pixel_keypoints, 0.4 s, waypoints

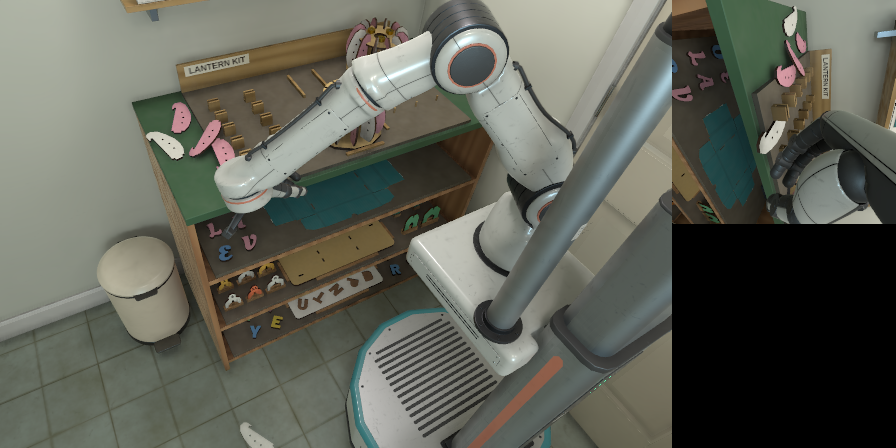R -96 -91 1092, 58 19 79, -54 -64 55, 18, tips 21 46 177, 34 86 178, 9 86 178, -14 57 93, -30 55 85. Base. Camera 1699, 7 -65 -75

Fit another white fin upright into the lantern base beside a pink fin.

R424460494464453501452449496t500500500r501500500l500500500
